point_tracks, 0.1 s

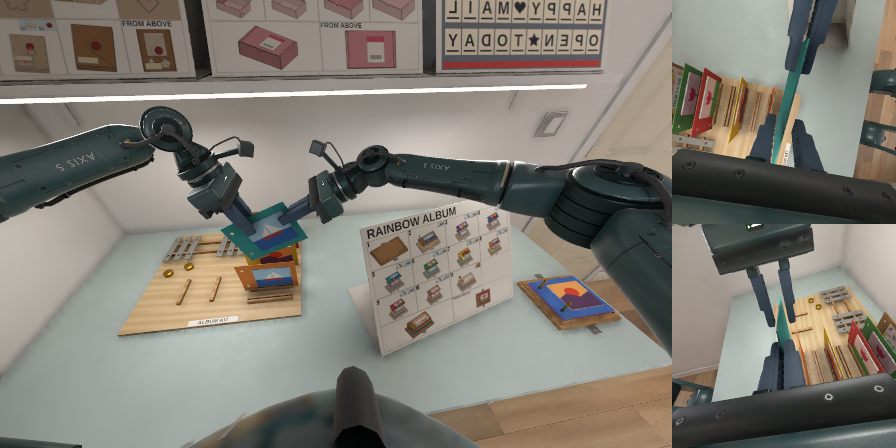R -106 -14 467, -87 45 20, -13 -61 79, 4. L -179 3 468, 38 70 60, 11 61 -79, 22. Base. Head 4 39. Camera 556, 0 -78 -63
0: (334.2, 188.4, 0.442)
1: (284.0, 219.7, 0.458)
2: (284.6, 213.1, 0.476)
10: (207.6, 176.8, 0.396)
11: (247.3, 230.6, 0.451)
12: (251.0, 218.4, 0.484)
base: (0.000, 0.000, 0.000)
head: (0.068, 0.681)

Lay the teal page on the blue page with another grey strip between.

0: (334.2, 188.4, 0.442)
1: (284.1, 219.2, 0.459)
2: (284.5, 213.5, 0.475)
10: (197.9, 168.6, 0.386)
11: (240.0, 224.5, 0.441)
12: (244.0, 212.5, 0.474)
head: (0.068, 0.678)
